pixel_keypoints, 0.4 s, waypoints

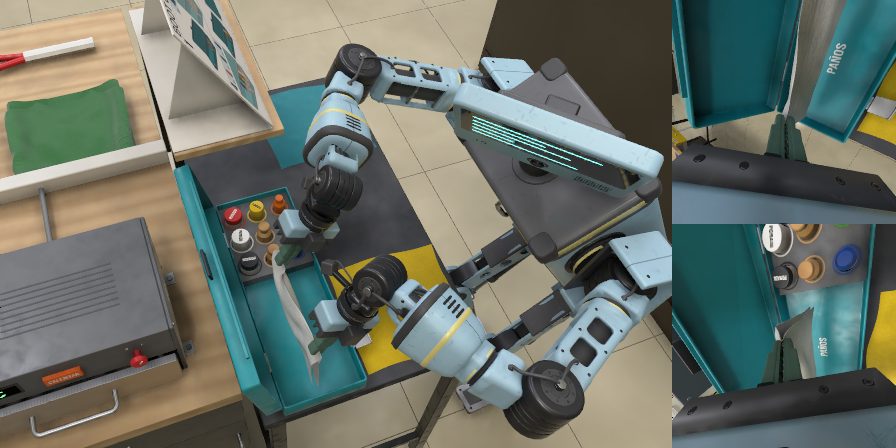R -103 68 1292, -51 63 59, 78 3 63, 2. L -34 222 1191, -51 63 59, 78 4 62, 2. Base. Camera 1278, 5 -56 -83

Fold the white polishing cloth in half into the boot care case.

R460509509424565504435566507 L498645509468698508456699504 B500500500
